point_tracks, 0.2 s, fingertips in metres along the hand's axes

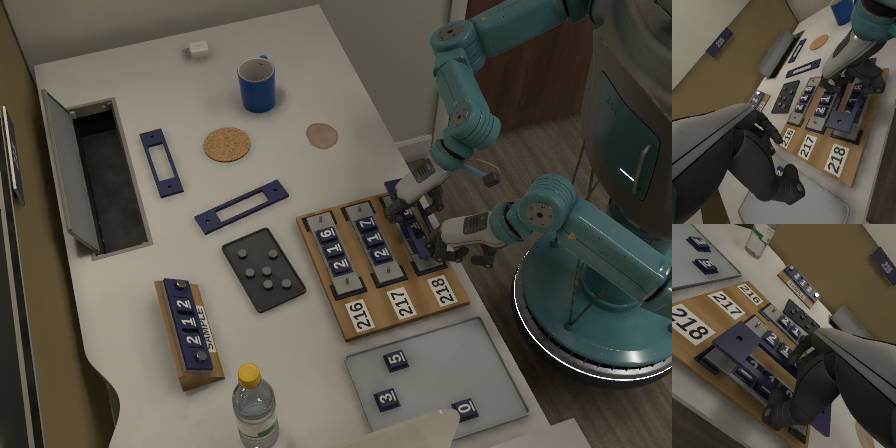R 146 -11 1496, 0 61 79, -94 26 -21, 27, tips 17 19 108, 17 76 107, 6 45 63. L 202 63 1308, 0 62 79, 98 15 -11, 22, tips 16 -21 107, 16 -73 108, 7 -44 74. Base. Camera 1228, 0 -62 -79
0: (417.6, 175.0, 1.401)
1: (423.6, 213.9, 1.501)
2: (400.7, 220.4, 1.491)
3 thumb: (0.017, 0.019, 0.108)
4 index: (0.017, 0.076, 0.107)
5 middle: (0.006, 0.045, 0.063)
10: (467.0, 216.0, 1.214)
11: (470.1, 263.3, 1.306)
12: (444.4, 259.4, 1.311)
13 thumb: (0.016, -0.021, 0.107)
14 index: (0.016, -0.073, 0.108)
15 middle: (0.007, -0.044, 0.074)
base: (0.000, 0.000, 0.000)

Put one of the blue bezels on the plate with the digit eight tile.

0: (417.5, 177.5, 1.406)
1: (419.8, 217.4, 1.504)
2: (404.5, 221.7, 1.498)
3 thumb: (0.017, 0.038, 0.101)
4 index: (0.020, 0.058, 0.101)
5 middle: (0.006, 0.044, 0.064)
14 index: (0.016, -0.072, 0.108)
15 middle: (0.007, -0.044, 0.073)
